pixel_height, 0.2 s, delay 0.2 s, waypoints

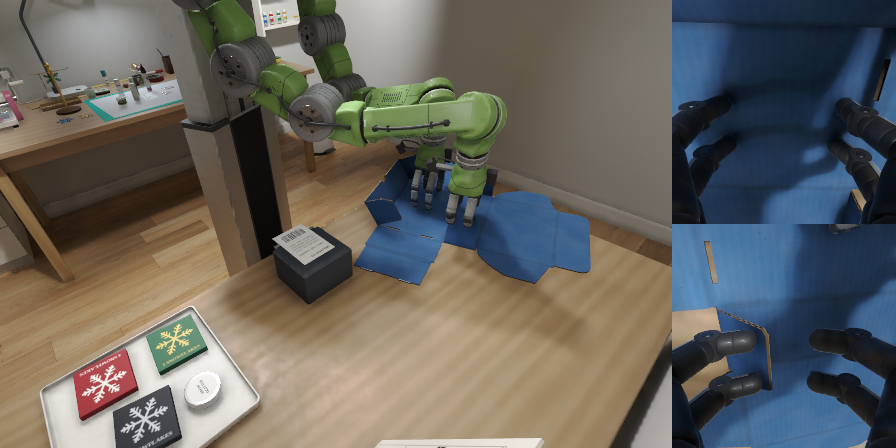R 264 498 696, 10 98 19, 45 -22 87, 35, tips 18 -26 130, 18 25 129, -18 25 129, -18 -25 129. L 215 537 846, 1 100 -1, 46 1 89, 80, tips 18 47 147, 18 -49 146, -18 -48 147, -18 46 146. Base. Camera 554, -3 59 81, 100 6 0

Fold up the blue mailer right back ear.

R464219015494500503508t500497501i500504501m500503501r500495502 L425197005501500501501t500500500i500498501m500501500r500489501 B500500500
